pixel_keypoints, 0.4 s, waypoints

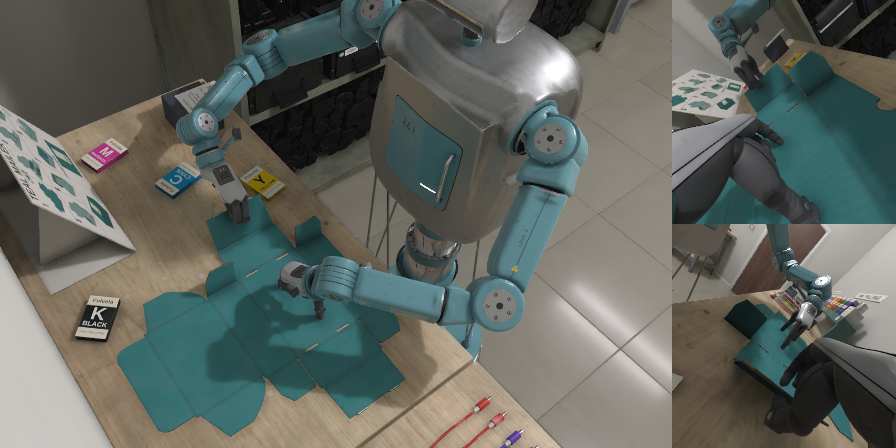R -213 -7 1448, 7 77 64, 52 52 -68, 7, tips 17 26 106, 19 53 107, 6 44 74. L -77 154 1362, -7 63 78, 74 55 -39, 66, tips 18 10 123, 16 -99 125, 6 -43 74. Base. Camera 1169, 5 -63 -77

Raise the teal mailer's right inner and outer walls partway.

R394429498401491497405498500t502511497i502492496m500500495 L465565508476630509452600506t502497500i501508502m500500501 B500500500
